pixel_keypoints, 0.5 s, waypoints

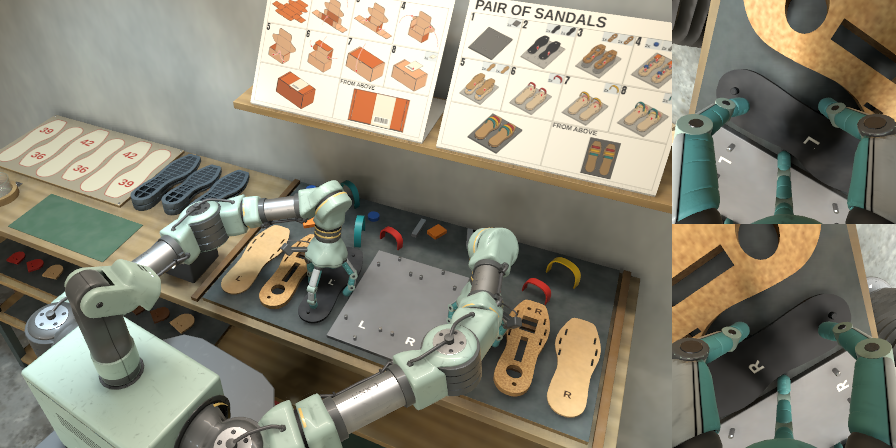R 289 250 1298, -7 86 51, -99 -2 -10, 87, tips 0 -52 146, 45 26 147, -45 26 147. L -28 156 1418, -6 86 51, -57 -45 69, 87, tips 0 52 147, 45 -26 147, -45 -26 147. Base. Camera 1076, -2 -76 -65

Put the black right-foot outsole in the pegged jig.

R644606500653673499613673501t500502500i485491500m502499500 L491534500477583495498613505t500499500i484509500m502501500
